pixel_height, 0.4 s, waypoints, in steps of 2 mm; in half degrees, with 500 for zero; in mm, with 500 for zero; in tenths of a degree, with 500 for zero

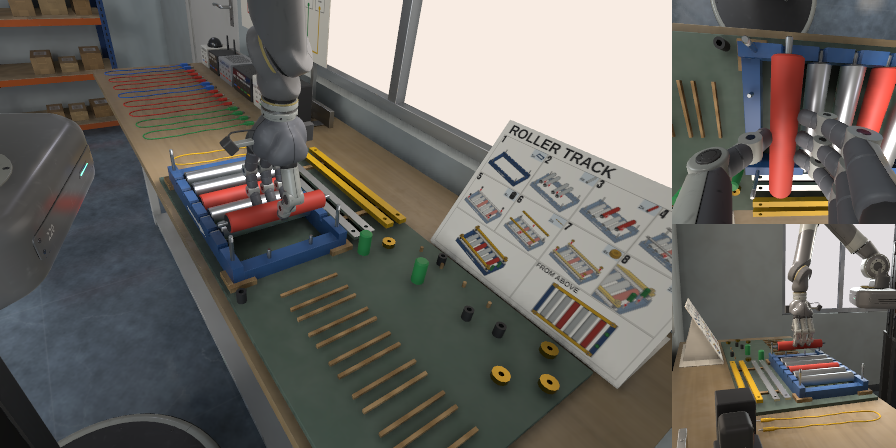R -79 421 647, -3 100 4, -55 -5 83, 28, tips 0 -27 175, 30 25 178, 0 25 177, -30 25 178. Base. Camera 1363, 5 58 81, 100 -8 0

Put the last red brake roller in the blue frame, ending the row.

R276205466501500500485t500523491i500488496m500489496r500487496 B500500501
